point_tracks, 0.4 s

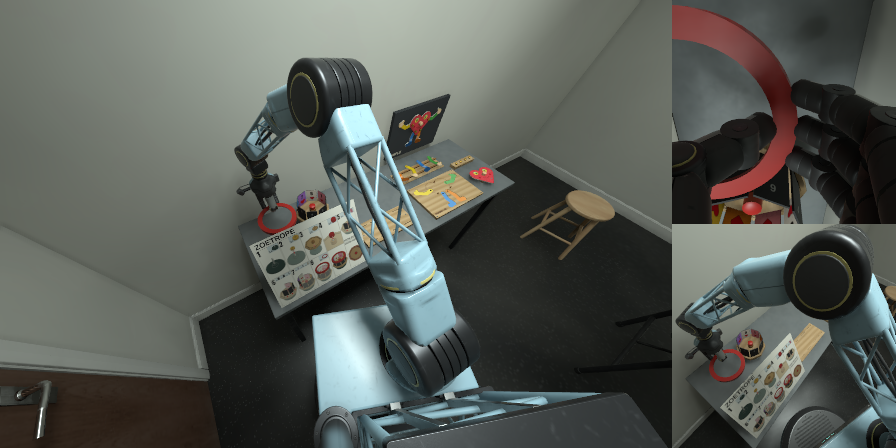R -286 -82 989, 0 58 82, -51 -70 50, 12, tips 0 -18 174, 30 13 177, 0 18 178, -30 12 176. Camera 917, 0 -59 -81
0: (262.9, 184.9, 0.892)
1: (271.5, 206.8, 0.981)
2: (268.9, 201.9, 0.998)
3: (0.000, -0.018, 0.174)
4: (0.030, 0.013, 0.177)
5: (0.000, 0.018, 0.178)
6: (-0.030, 0.012, 0.176)

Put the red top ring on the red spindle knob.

0: (275.3, 171.4, 0.892)
1: (282.7, 193.5, 0.985)
2: (279.8, 191.3, 0.993)
3: (0.000, 0.008, 0.162)
4: (0.030, 0.000, 0.172)
5: (0.000, 0.000, 0.171)
6: (-0.030, 0.002, 0.172)
